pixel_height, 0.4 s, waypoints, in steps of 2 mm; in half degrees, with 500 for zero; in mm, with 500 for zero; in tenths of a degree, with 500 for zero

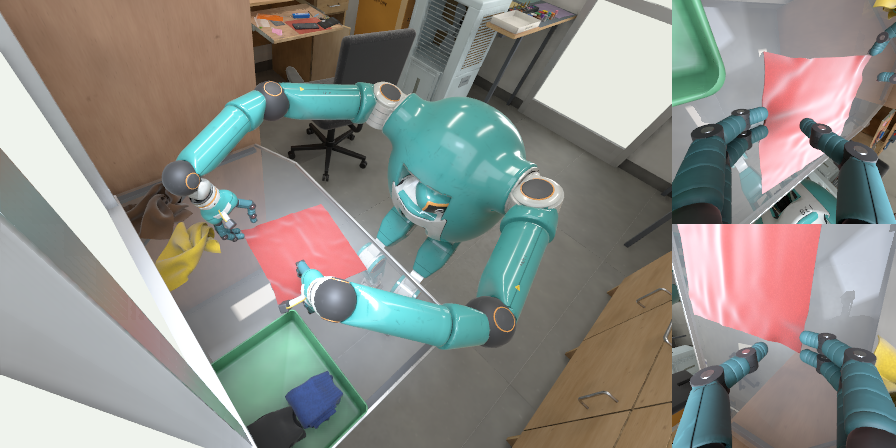R -159 697 525, 42 89 20, -67 45 -60, 35, tips 0 -27 145, 12 25 147, -12 25 146. L 10 693 360, -21 82 53, -40 -57 72, 34, tips 0 26 145, 12 -25 146, -12 -25 147. Base. Camera 1574, 9 78 62, 99 -12 0

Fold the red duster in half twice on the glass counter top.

R238212462489501516501t500499500i500500500m500500500 L311283464487486495499t500500500i500500500m500500500 B500500500
